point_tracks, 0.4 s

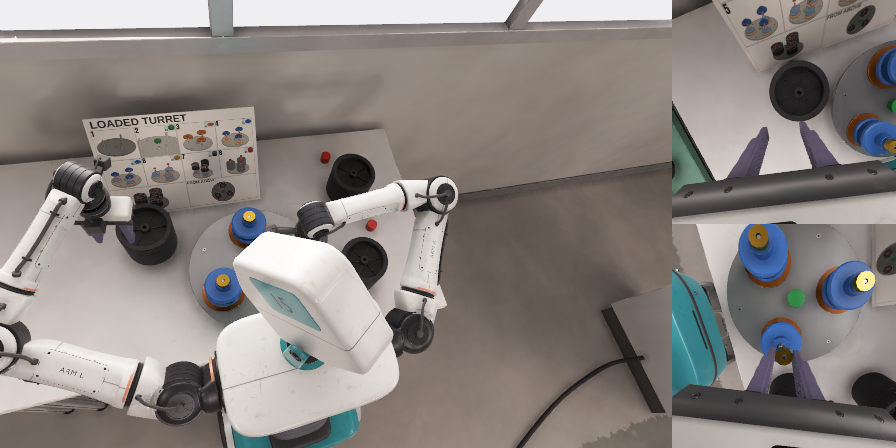R -94 96 1087, -20 41 89, 6 -90 43, 30. L -519 30 985, -21 41 89, 97 1 22, 57. Base. Camera 1196, 20 -41 -89
0: (305.0, 243.1, 0.980)
1: (297.8, 269.3, 1.076)
2: (299.7, 251.0, 1.098)
10: (99.6, 214.0, 0.878)
11: (132.1, 236.0, 0.993)
12: (96.3, 235.8, 0.976)
base: (0.000, 0.000, 0.000)

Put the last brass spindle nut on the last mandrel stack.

0: (303.2, 245.2, 0.978)
1: (296.6, 266.1, 1.080)
2: (297.1, 258.7, 1.089)
10: (99.8, 213.8, 0.878)
11: (132.3, 235.9, 0.994)
12: (96.5, 235.6, 0.976)
